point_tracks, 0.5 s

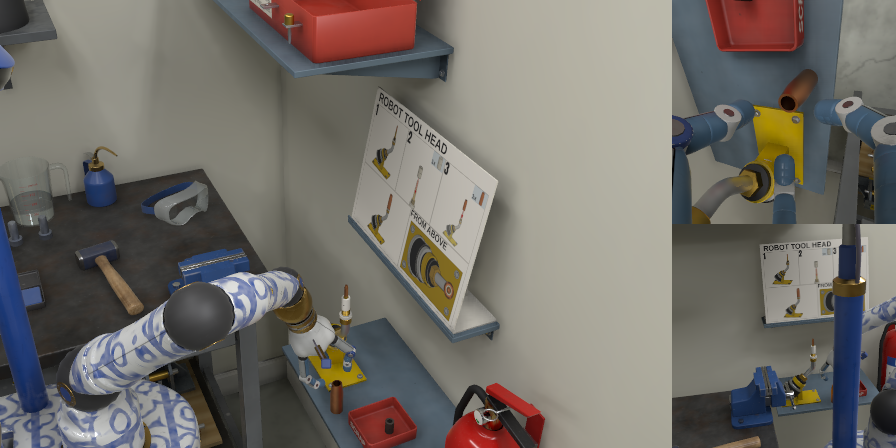R -12 288 1582, 33 69 64, -94 16 32, 52, tips 0 -34 147, 30 17 147, -29 17 147. Camera 1212, 1 -84 -54
0: (307.9, 330.3, 1.505)
1: (345.9, 364.9, 1.570)
2: (312.5, 368.5, 1.593)
3: (0.000, -0.034, 0.147)
4: (0.030, 0.017, 0.147)
5: (-0.029, 0.017, 0.147)

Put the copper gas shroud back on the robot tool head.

0: (308.5, 332.5, 1.505)
1: (346.6, 366.0, 1.572)
2: (313.0, 371.4, 1.592)
